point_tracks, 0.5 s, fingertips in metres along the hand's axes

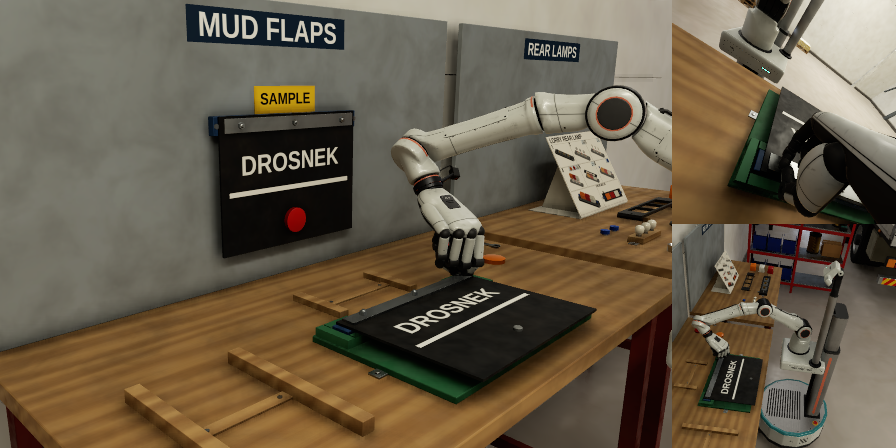R 262 114 1332, -1 97 24, 55 21 -81, 0, tips 17 59 153, 28 70 155, 9 64 89, -14 61 79, -32 59 72. Base. Camera 460, 1 -97 -23
0: (459.1, 222.0, 1.304)
1: (452.5, 274.5, 1.340)
2: (459.0, 277.0, 1.324)
3 thumb: (0.017, 0.059, 0.153)
4 index: (0.028, 0.070, 0.155)
5 middle: (0.009, 0.064, 0.089)
6 ring: (-0.014, 0.061, 0.079)
7 little: (-0.032, 0.059, 0.072)
base: (0.000, 0.000, 0.000)

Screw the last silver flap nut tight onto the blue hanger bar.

0: (458.8, 221.9, 1.305)
1: (452.2, 274.4, 1.342)
2: (458.7, 276.9, 1.325)
3 thumb: (0.028, 0.087, 0.134)
4 index: (0.035, 0.050, 0.136)
7 little: (-0.031, 0.059, 0.072)
